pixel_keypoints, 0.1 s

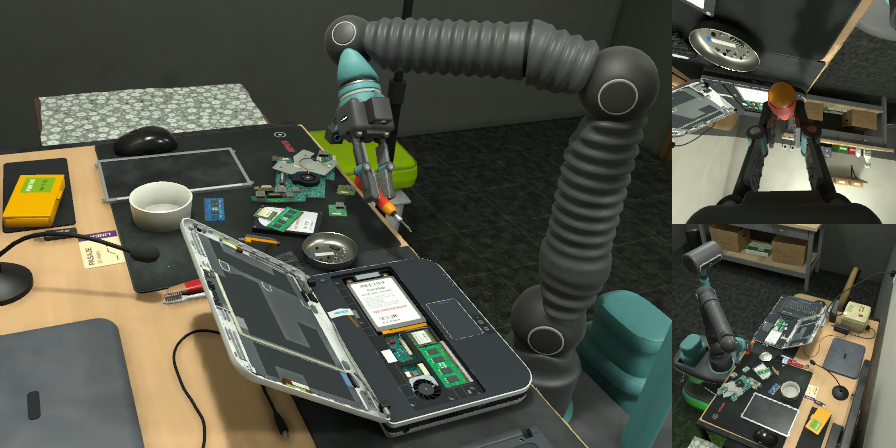R 62 -48 1001, 17 97 -17, 84 -5 54, 16. Camera 575, 8 -84 -53

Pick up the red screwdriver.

R531334472542452472551453468
